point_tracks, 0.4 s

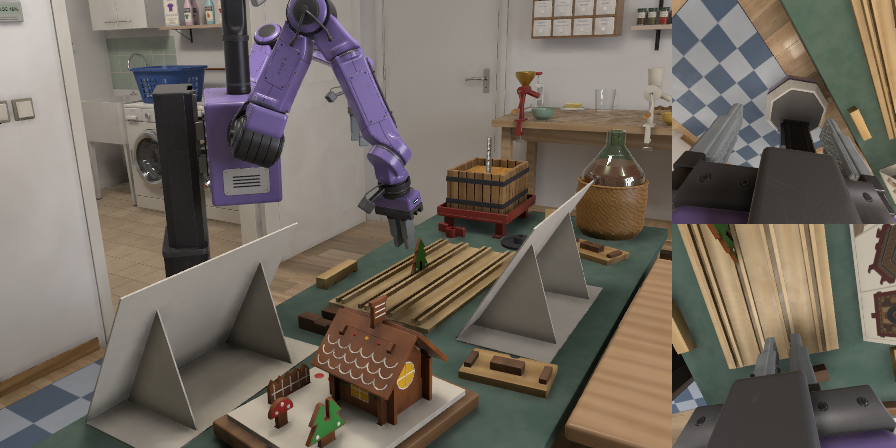R 153 38 1418, 20 87 46, 77 15 -62, 17. L 71 -252 1888, 4 96 29, 19 28 -94, 94. Camera 625, -4 -96 -29
0: (395.0, 192.0, 1.363)
1: (396.5, 238.5, 1.429)
2: (410.3, 241.2, 1.406)
10: (357.6, 97.5, 1.854)
11: (363.3, 141.3, 1.835)
12: (354.6, 135.5, 1.942)

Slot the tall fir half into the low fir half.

0: (401.3, 178.2, 1.463)
1: (404.1, 220.4, 1.535)
2: (417.3, 222.5, 1.512)
10: (357.5, 97.6, 1.854)
11: (363.1, 141.4, 1.834)
12: (354.5, 135.7, 1.942)
